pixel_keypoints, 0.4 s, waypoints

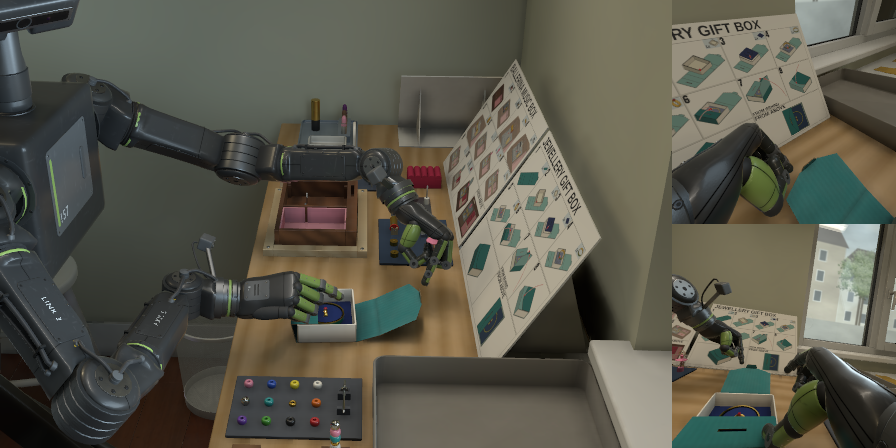R -33 133 1516, 68 37 63, 73 -38 -57, 55, tips 15 -2 122, 15 92 126, 6 43 74, -9 40 66, -21 39 60. L 158 97 1615, -10 99 -3, -96 -8 28, 0, tips 21 -44 80, 18 -47 124, 6 -44 74, -10 -41 66, -22 -39 60. Base. Camera 900, 0 -89 -46

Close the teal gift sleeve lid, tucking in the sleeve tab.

R427587502462636503498611500t490494498m500500500r500500499l500500500 L596502509581600509592603509t500500500i500498500m500500501r500500500l500500500 B500500500
